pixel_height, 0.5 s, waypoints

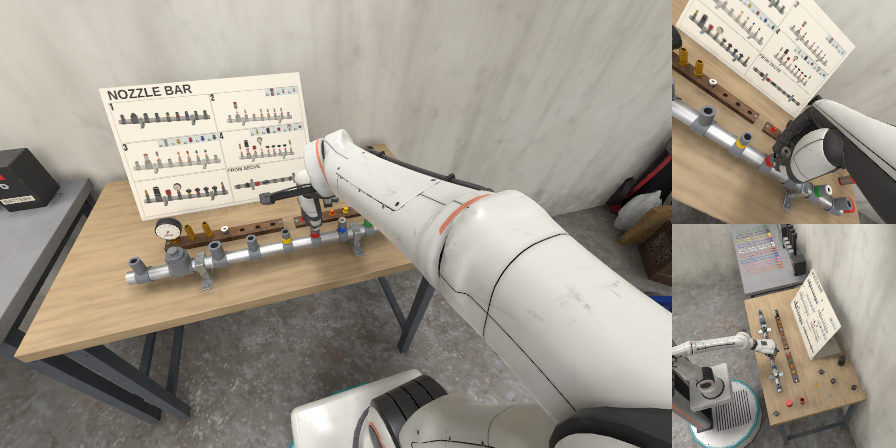R -54 478 503, 2 100 6, -27 -5 96, 3, tips 21 54 176, 34 78 178, 8 78 177, -14 59 84, -31 57 76. Base. Camera 597, 0 70 72, 100 0 0

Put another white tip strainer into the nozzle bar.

R313221117499500500503t500498500i500502500m500502500r500500501l501500501 B500500500
